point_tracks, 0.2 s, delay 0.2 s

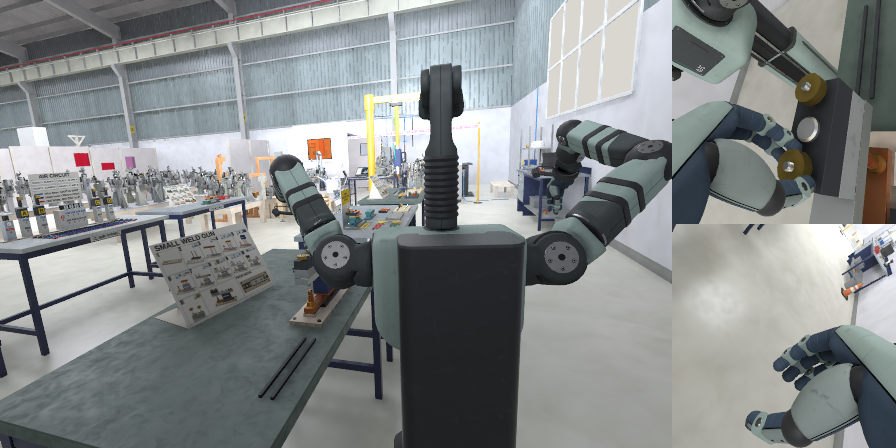R 678 -46 1090, 7 98 20, 33 -21 92, 40, tips 12 13 104, 18 66 105, 4 66 105, -10 67 102. L -84 84 1142, 6 98 20, -51 -14 85, 20, tips 13 -23 104, 20 -55 105, 5 -57 105, -8 -34 54. Base. Camera 518, -6 -98 -19
0: (554.8, 169.4, 1.066)
1: (555.2, 210.0, 1.062)
2: (550.6, 206.7, 1.117)
3: (0.012, 0.013, 0.104)
4: (0.018, 0.066, 0.105)
5: (0.004, 0.066, 0.105)
6: (-0.010, 0.067, 0.102)
10: (306.3, 212.5, 1.118)
11: (306.5, 247.5, 1.159)
12: (312.0, 250.0, 1.125)
13: (0.013, -0.023, 0.104)
14: (0.020, -0.055, 0.105)
15: (0.005, -0.057, 0.105)
16: (-0.008, -0.034, 0.054)
base: (0.000, 0.000, 0.000)

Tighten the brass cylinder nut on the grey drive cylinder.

0: (554.9, 169.6, 1.067)
1: (555.3, 210.1, 1.062)
2: (550.7, 206.8, 1.118)
3: (0.013, 0.014, 0.104)
4: (0.017, 0.066, 0.105)
6: (-0.010, 0.066, 0.102)
10: (307.0, 212.2, 1.120)
11: (308.9, 247.6, 1.154)
12: (310.3, 249.3, 1.132)
13: (0.016, -0.053, 0.090)
14: (0.018, -0.037, 0.099)
15: (0.004, -0.042, 0.098)
16: (-0.008, -0.034, 0.051)
